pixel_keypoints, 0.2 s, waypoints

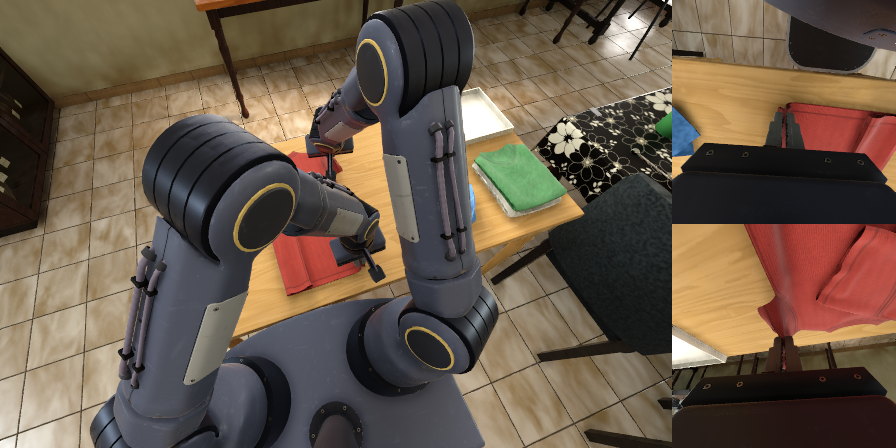R -16 -195 819, -1 -2 100, -99 12 0, 4. L 57 88 726, 11 44 89, -94 34 -6, 5. Base. Camera 726, 0 -48 -88

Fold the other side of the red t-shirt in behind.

R482381489487393490482395491 L514527494512557496525550494
